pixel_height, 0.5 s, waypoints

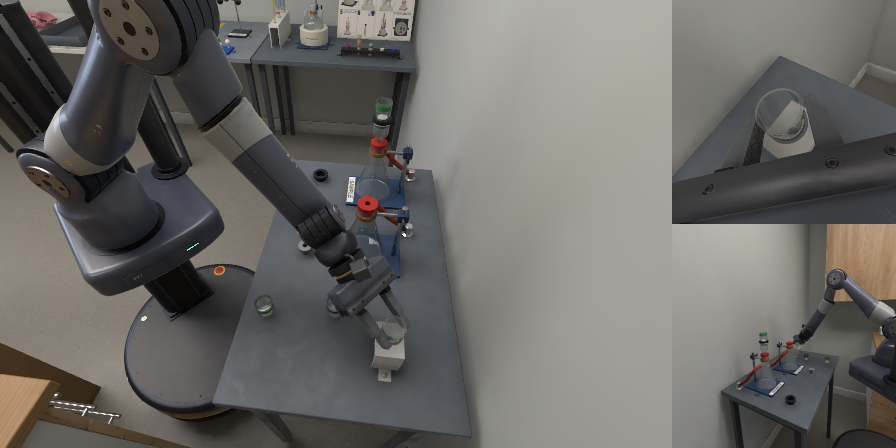R 104 517 204, 57 56 -61, -74 1 -68, 41. Camera 627, 1 75 66, 100 -1 0

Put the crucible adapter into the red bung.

R394327126500500500487
